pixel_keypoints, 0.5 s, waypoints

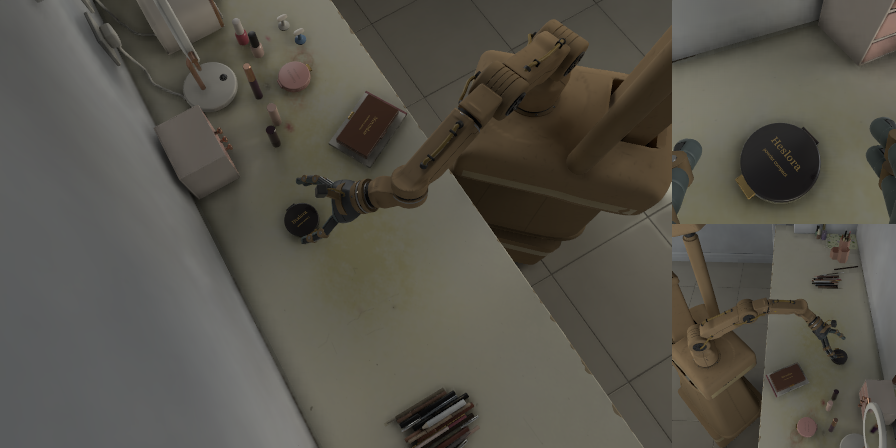R -58 -27 960, -79 16 60, -5 -98 19, 100, tips 0 -57 122, 10 57 123, -10 57 123. Camera 982, -8 -29 -95

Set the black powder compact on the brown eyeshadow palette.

R514471540467529539465445537t500501500i500498500m500498500
